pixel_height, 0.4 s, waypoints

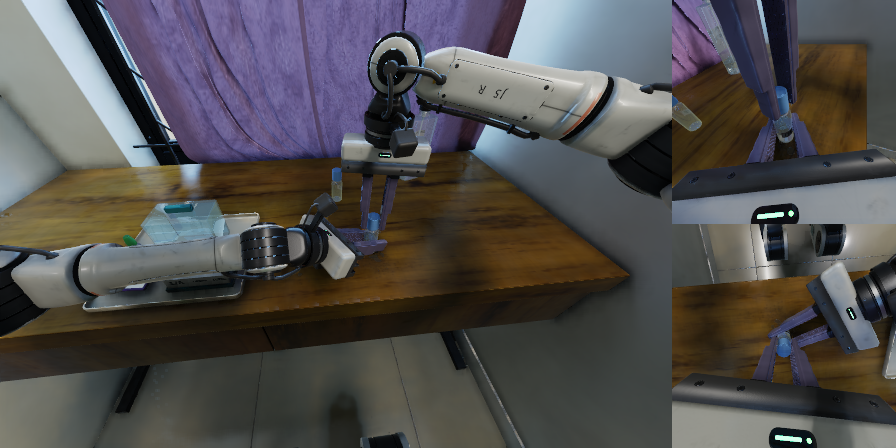R 75 296 337, 0 100 1, -99 0 12, 24. L 85 359 346, 71 47 52, 59 0 -81, 27. Base. Head -6 42. Camera 382, 0 67 74, 100 0 0

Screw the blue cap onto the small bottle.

R373221084500593500476 L373239023500500500473 B500500500
